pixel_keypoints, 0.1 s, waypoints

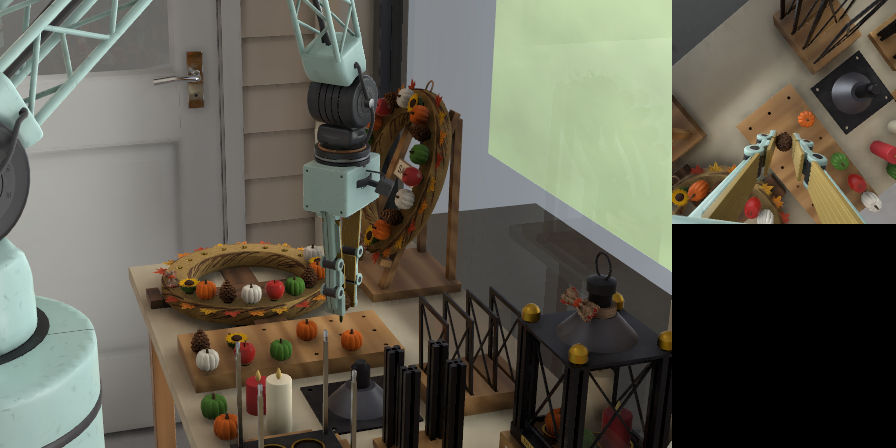R 9 121 1875, 0 94 34, -48 30 -82, 29. Base. Camera 858, 1 -94 -35

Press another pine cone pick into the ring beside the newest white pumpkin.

R496448526498544519492550532 B500500500
